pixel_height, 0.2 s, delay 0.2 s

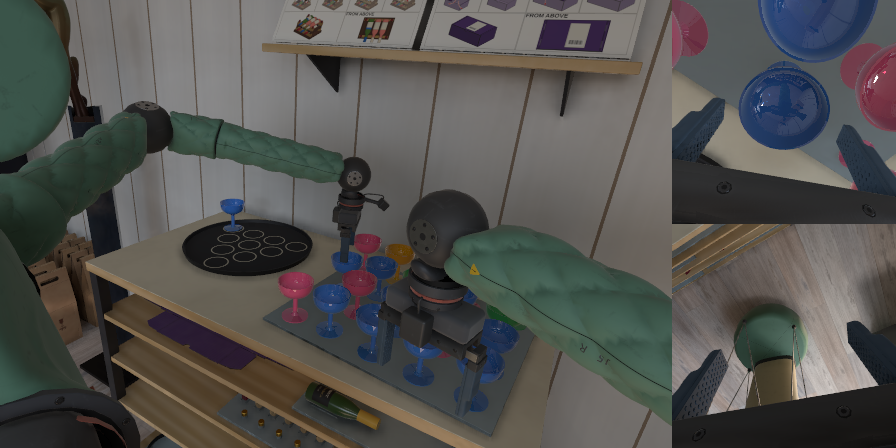R 134 376 429, 0 100 0, 72 0 -69, 110. L 60 476 1027, 0 100 0, -18 0 -98, 103. Base. Camera 611, 2 37 93, 100 -6 0

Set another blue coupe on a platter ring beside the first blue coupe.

R420377234 L346259101500500500492 B500500500
